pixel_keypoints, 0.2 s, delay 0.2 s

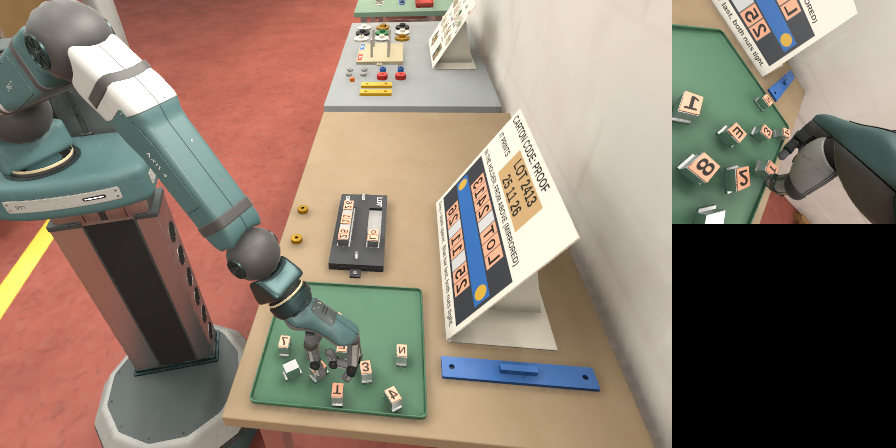R -3 236 674, 0 92 39, 98 8 -18, 14, tips 15 26 124, 15 68 125, 6 43 74. Base. Camera 671, -5 -77 -63

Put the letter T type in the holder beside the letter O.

R495633490483725490506731488t500499500i500500500m500500501 B500500500
